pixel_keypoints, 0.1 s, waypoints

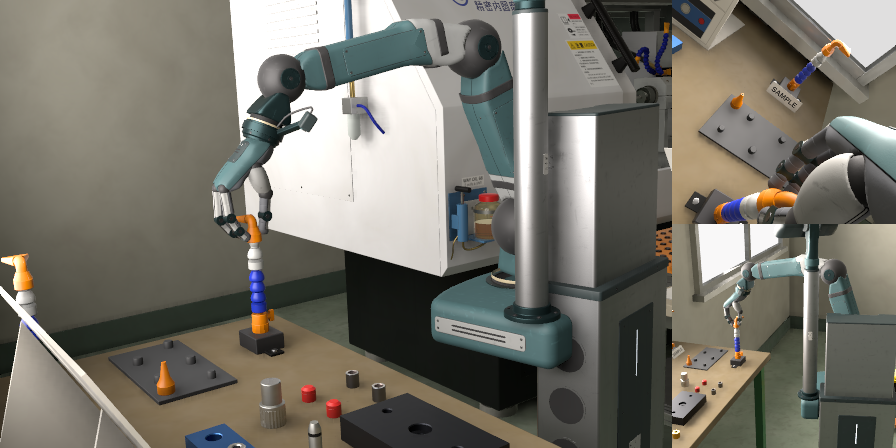R -128 8 1181, 23 94 26, -88 32 -36, 15, tips 15 31 124, 21 62 125, 4 61 125. Base. Camera 415, -5 -98 -19

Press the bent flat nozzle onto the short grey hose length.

R398403501424510499411517503t502518494i499489496m501493497 B500500500
